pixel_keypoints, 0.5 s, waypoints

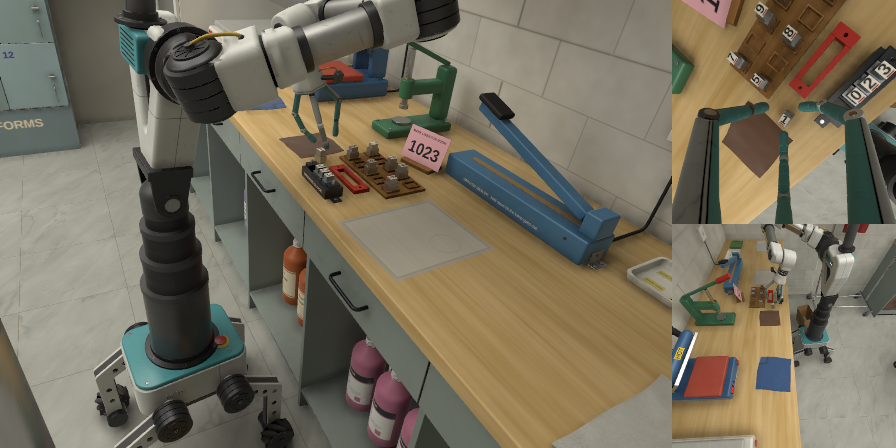R -29 -222 1223, 22 73 65, -77 54 -34, 52, tips 0 -33 200, 28 16 200, -28 16 200. Base. Camera 1424, 8 -83 -55

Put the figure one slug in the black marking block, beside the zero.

R476318516496368516477386520i500500500m499501500 B500500500
